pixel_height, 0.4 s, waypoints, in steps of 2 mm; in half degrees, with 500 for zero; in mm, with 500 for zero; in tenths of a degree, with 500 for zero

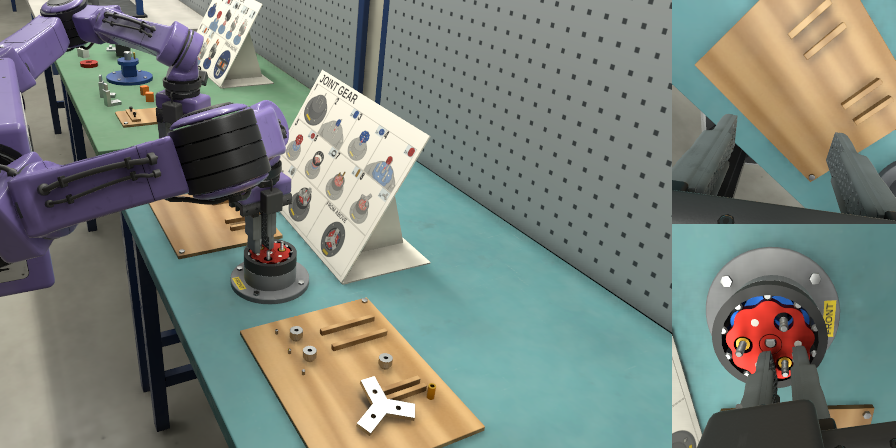R -100 567 950, 0 100 0, -81 0 -59, 16. L -268 499 1159, 0 100 0, 92 0 -39, 76. Base. Camera 1490, 3 48 88, 100 -6 0

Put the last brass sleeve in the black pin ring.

R262228477500500500500 L185154496501500499500 B500500500
